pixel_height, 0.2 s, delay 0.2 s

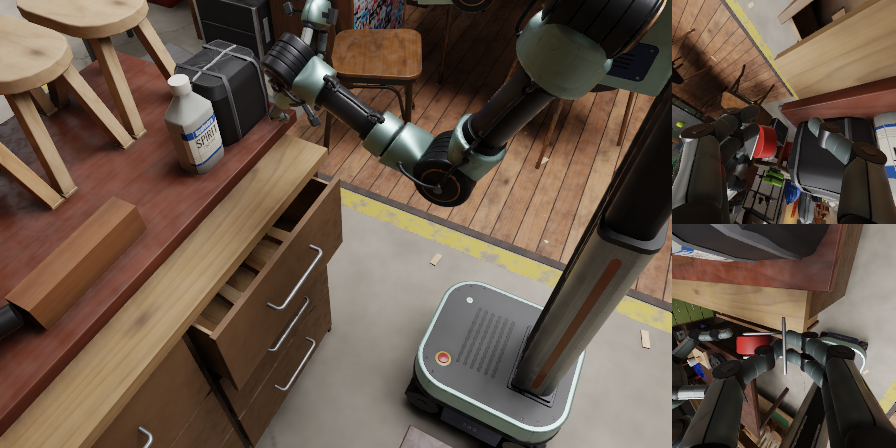R -87 648 1004, -22 84 -50, 33 55 77, 0, tips 0 -7 144, 12 8 146, -12 7 146. L -99 658 869, -2 83 56, -89 24 -39, 54, tips 0 36 145, 12 -35 147, -12 -35 147. Camera 1096, -3 77 64, 100 4 0

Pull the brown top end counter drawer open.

R307067448500500500500t500529480i500475486m500476486 L305129408503465495501t500501500i500499500m500500500
